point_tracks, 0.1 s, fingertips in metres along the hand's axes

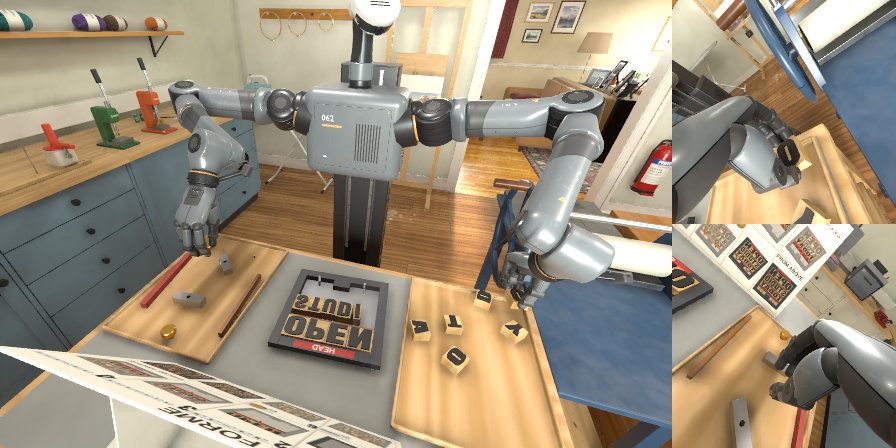R -294 51 688, -3 83 55, -21 54 -82, 18, tips 17 29 124, 25 64 124, 6 64 124, -13 40 67. L 401 153 658, -3 84 55, -13 54 -83, 37, tips 17 -20 123, 26 -74 125, 6 -74 124, -13 -41 60. Base. Camera 538, 2 -84 -55
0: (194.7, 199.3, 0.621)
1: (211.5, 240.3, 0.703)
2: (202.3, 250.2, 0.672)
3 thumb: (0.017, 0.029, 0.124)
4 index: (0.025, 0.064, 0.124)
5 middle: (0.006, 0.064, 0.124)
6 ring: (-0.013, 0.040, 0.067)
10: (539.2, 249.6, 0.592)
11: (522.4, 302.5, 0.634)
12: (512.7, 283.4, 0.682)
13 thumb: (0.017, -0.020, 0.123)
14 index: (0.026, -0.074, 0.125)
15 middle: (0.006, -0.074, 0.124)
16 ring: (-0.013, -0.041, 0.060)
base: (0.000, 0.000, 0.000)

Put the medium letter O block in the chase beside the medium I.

0: (194.7, 199.3, 0.622)
1: (211.4, 240.2, 0.703)
2: (202.3, 250.0, 0.673)
3 thumb: (0.017, 0.030, 0.124)
10: (537.3, 240.5, 0.577)
11: (518.8, 292.7, 0.626)
12: (511.6, 278.6, 0.661)
13 thumb: (0.018, -0.032, 0.121)
14 index: (0.025, -0.066, 0.124)
15 middle: (0.006, -0.067, 0.122)
16 ring: (-0.013, -0.042, 0.057)
